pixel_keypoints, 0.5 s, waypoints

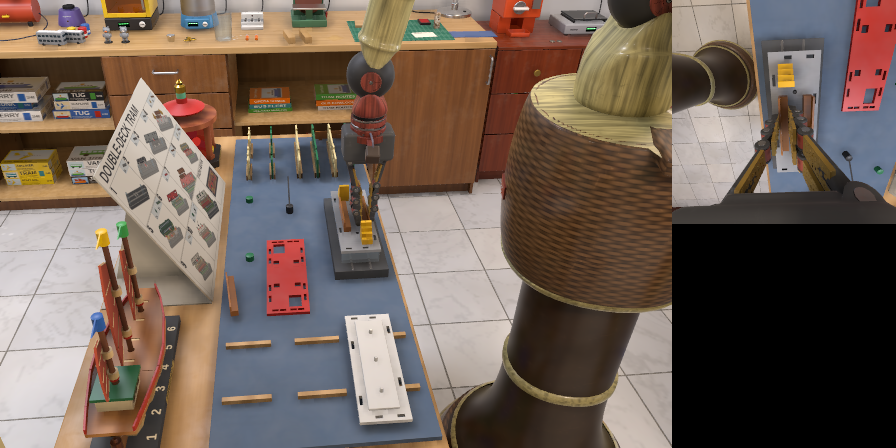R 55 -24 1172, -1 83 55, -99 5 -9, 13. Base. Camera 711, 1 -83 -56

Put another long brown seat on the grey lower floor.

R530400500538480501516482500 B500500500
